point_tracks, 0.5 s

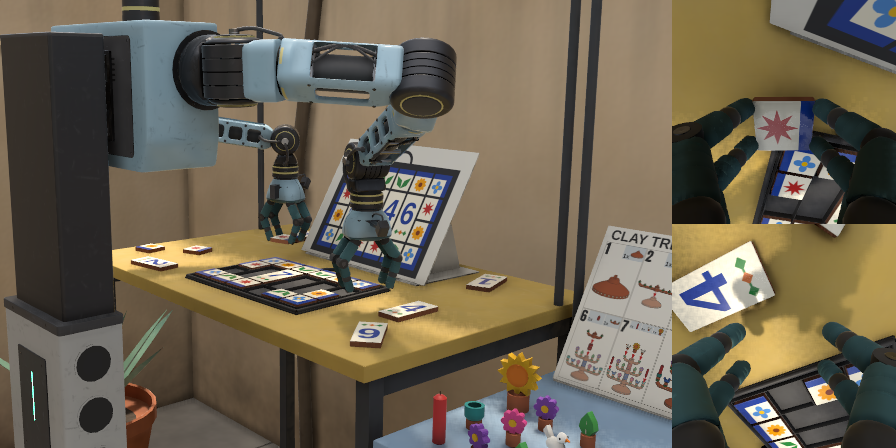R 55 103 1532, 0 98 19, -95 6 -32, 61, tips 19 -38 131, 19 39 131, -19 38 131, -19 -39 131. L -116 26 1942, -1 98 20, 83 12 -54, 45, tips 19 30 131, 19 -31 131, -19 -30 131, -19 31 131. Base. Camera 442, 1 -98 -19
0: (365.7, 214.9, 1.509)
1: (385.8, 277.9, 1.545)
2: (344.2, 281.6, 1.519)
3: (0.019, -0.038, 0.131)
4: (0.019, 0.039, 0.131)
5: (-0.019, 0.038, 0.131)
6: (-0.019, -0.039, 0.131)
10: (284.4, 182.7, 1.918)
11: (295.9, 236.0, 1.925)
12: (273.5, 232.5, 1.960)
13: (0.019, 0.030, 0.131)
14: (0.019, -0.031, 0.131)
15: (-0.019, -0.030, 0.131)
16: (-0.019, 0.031, 0.131)
base: (0.000, 0.000, 0.000)

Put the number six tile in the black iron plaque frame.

0: (368.3, 223.6, 1.430)
1: (390.6, 291.6, 1.456)
2: (343.8, 292.1, 1.450)
4: (0.019, 0.040, 0.131)
5: (-0.019, 0.039, 0.131)
10: (308.8, 192.5, 1.770)
11: (316.9, 250.1, 1.776)
12: (300.3, 246.5, 1.810)
13: (0.019, 0.021, 0.129)
14: (0.019, -0.016, 0.127)
15: (-0.019, -0.015, 0.127)
16: (-0.019, 0.016, 0.128)
